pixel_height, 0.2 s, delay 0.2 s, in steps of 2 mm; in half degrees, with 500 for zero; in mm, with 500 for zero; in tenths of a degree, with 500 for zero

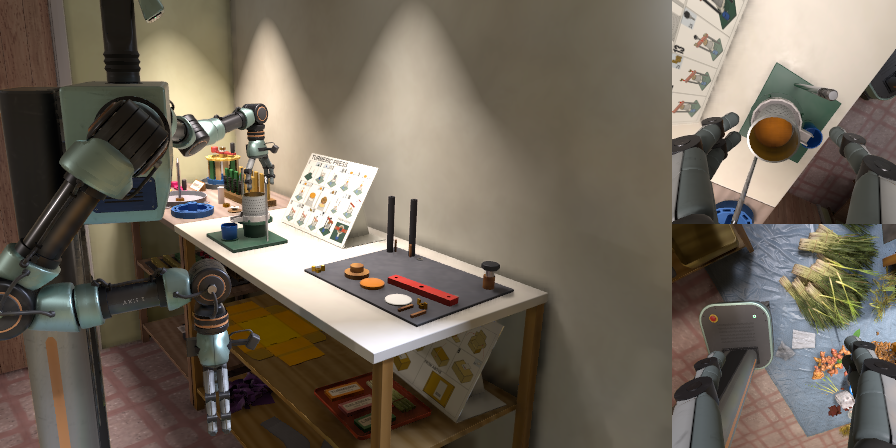R -215 600 925, 2 100 -6, 26 -6 -96, 126, tips 0 -75 146, 12 74 147, -12 74 147. L -262 395 1952, 5 100 -4, -47 -1 -88, 99, tips 0 60 146, 12 -57 147, -12 -56 147. Base. Camera 1426, 0 27 96, 100 -1 0

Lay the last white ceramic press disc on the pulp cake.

R216403413t500500500i500500500m500500500 L273192504502514501480t500489500i500510500m500511500 B500500500
